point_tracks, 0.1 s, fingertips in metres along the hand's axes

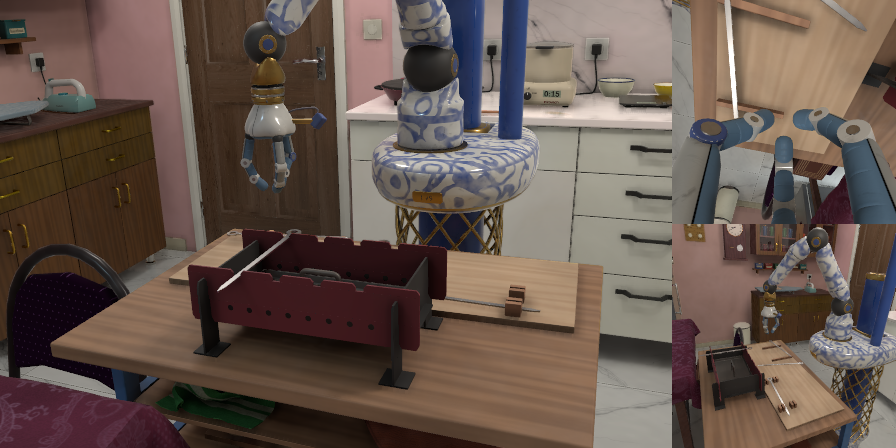R -116 -76 1248, 3 95 31, -59 27 -76, 21, tips 0 -19 147, 16 9 147, -16 9 146. Base. Camera 482, -4 -95 -32
0: (268.5, 117.6, 1.211)
1: (279.7, 179.6, 1.264)
2: (265.1, 184.5, 1.233)
3 thumb: (0.000, -0.019, 0.147)
4 index: (0.016, 0.009, 0.147)
5 middle: (-0.016, 0.009, 0.146)
base: (0.000, 0.000, 0.000)

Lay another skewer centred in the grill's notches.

0: (271.4, 127.5, 1.269)
1: (279.8, 185.9, 1.325)
2: (270.6, 191.5, 1.289)
4 index: (0.015, 0.010, 0.146)
